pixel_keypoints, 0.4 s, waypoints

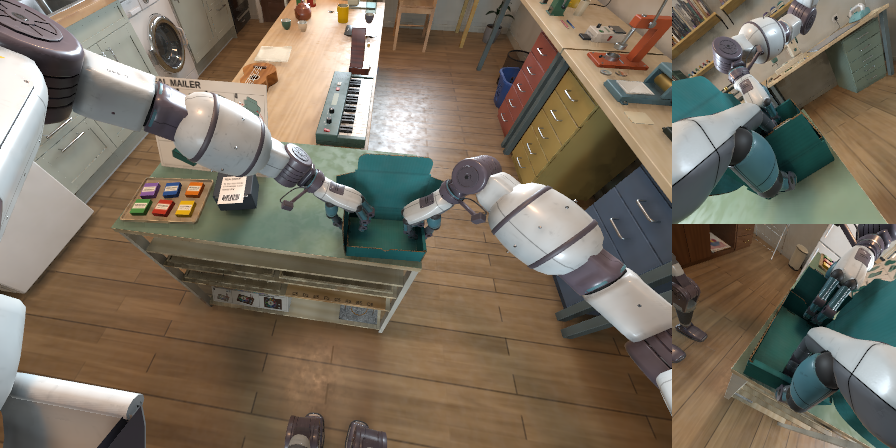R 249 33 799, 20 59 79, -97 -1 25, 0, tips 22 45 153, 25 68 152, 9 56 79. L 47 1 791, 23 60 77, -96 3 27, 39, tips 22 -29 153, 29 -88 155, 6 -88 155. Base. Head 8 55. Camera 1504, 0 -57 -82

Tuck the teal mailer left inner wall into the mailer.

R589480502585517506579517504t504534485i505476489m500500500 L492456504502498495518493488t500497500i500501499m500500500 B500500500 E500499
